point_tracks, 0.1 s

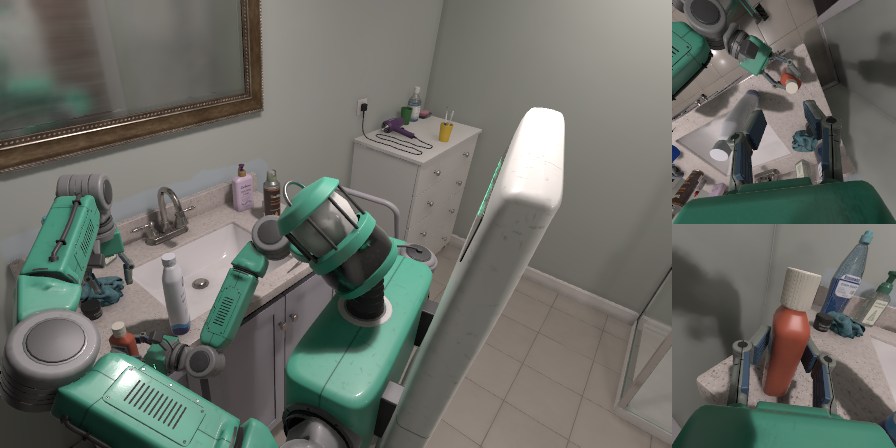R -518 296 973, -98 -13 15, 19 -51 84, 33. L -479 125 861, -7 84 53, -82 26 -51, 48. Base. Camera 1742, 7 -85 -53
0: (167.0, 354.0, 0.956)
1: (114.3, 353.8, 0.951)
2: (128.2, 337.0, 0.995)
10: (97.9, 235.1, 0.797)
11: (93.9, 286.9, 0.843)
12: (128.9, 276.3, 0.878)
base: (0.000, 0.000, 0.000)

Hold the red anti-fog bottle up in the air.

0: (165.9, 348.4, 0.946)
1: (114.4, 346.1, 0.946)
2: (125.2, 333.4, 0.980)
10: (98.0, 235.2, 0.797)
11: (93.9, 286.9, 0.843)
12: (129.0, 276.3, 0.878)
